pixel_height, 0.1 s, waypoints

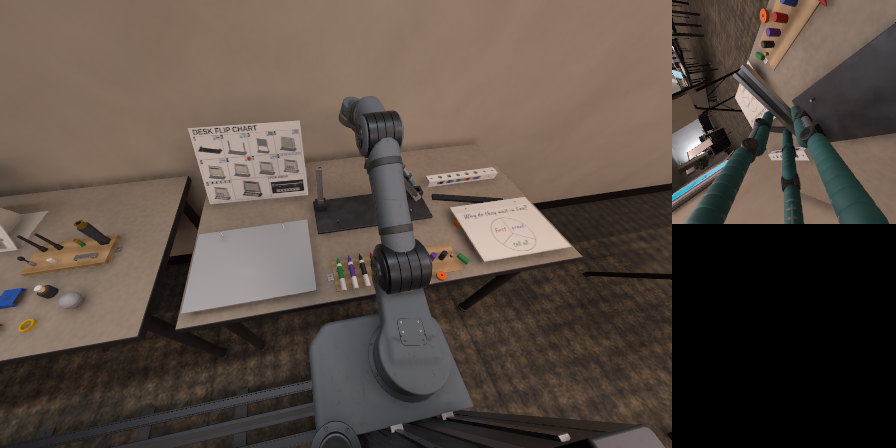R 249 553 609, 67 70 -26, -74 60 -29, 33. Base. Camera 734, 0 79 61, 100 0 0

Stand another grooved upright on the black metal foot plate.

R408178184489486493467
